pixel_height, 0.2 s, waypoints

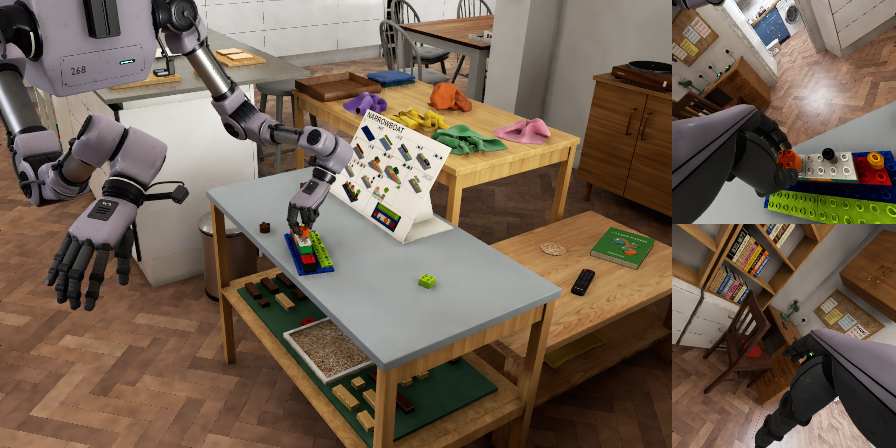R -349 528 792, -16 96 -25, -18 -27 -95, 96, tips 15 -12 123, 26 105 124, 5 106 125, -16 106 122, -40 102 103. L -79 778 1475, 0 100 0, 72 0 69, 24, tips 15 -28 124, 22 -67 125, 5 -67 125, -12 -43 56, -28 -40 50. Base. Camera 869, 0 46 89, 100 -1 0

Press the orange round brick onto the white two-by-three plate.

R104288341t500500500i500500500r500500500 L303227088500501501485t503472489i499516495m500515494r500500500l500500500 B500500500
